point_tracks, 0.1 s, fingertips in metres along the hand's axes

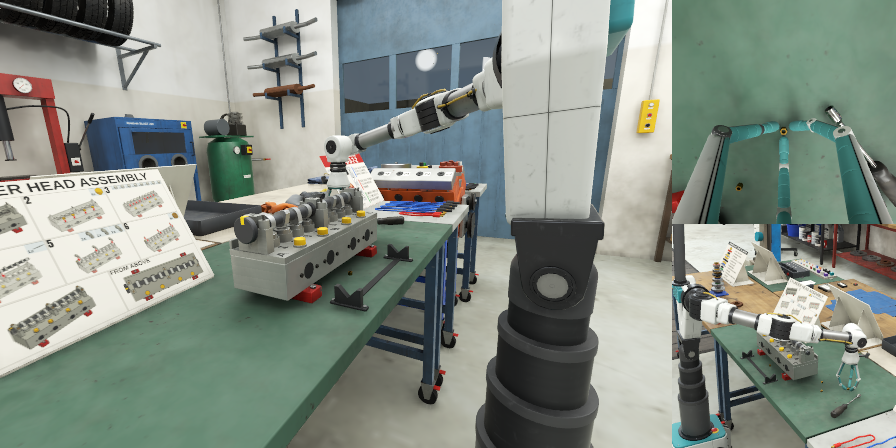R 14 8 1225, 3 97 23, 98 -8 20, 18, tips 0 -15 200, 14 8 199, -13 8 199. Base. Camera 1083, -4 -97 -23
0: (337.8, 193.5, 1.197)
1: (333.7, 225.6, 1.221)
2: (343.6, 224.8, 1.229)
3 thumb: (0.000, -0.015, 0.200)
4 index: (0.014, 0.008, 0.199)
5 middle: (-0.013, 0.008, 0.199)
base: (0.000, 0.000, 0.000)

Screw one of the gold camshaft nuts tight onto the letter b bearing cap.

0: (338.0, 193.7, 1.198)
1: (335.0, 225.8, 1.222)
2: (342.6, 225.1, 1.228)
3 thumb: (0.000, -0.011, 0.199)
4 index: (0.010, 0.006, 0.199)
5 middle: (-0.010, 0.006, 0.199)
